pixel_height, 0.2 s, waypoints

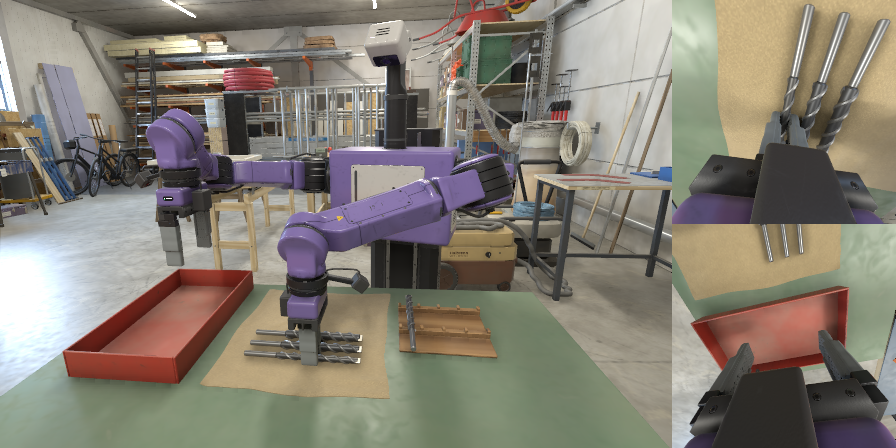R -280 223 673, 0 100 0, -15 0 -99, 94. L -53 388 576, 0 100 0, 15 0 99, 13. Base. Camera 404, -1 26 97, 100 2 0

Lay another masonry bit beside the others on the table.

R190249181 L310353015500500500510 B500500500
